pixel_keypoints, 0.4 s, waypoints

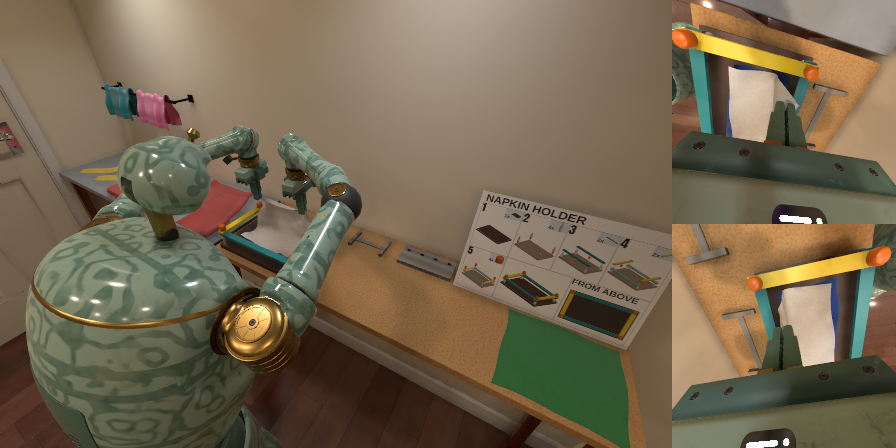R -109 -46 990, 5 81 59, -50 53 -68, 2. L -281 -101 1086, 5 81 58, 50 -53 69, 2. Base. Camera 687, 0 -82 -57

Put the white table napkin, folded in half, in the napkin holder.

R466438534471485526468488533 L419420530428462529422469522 B500500500
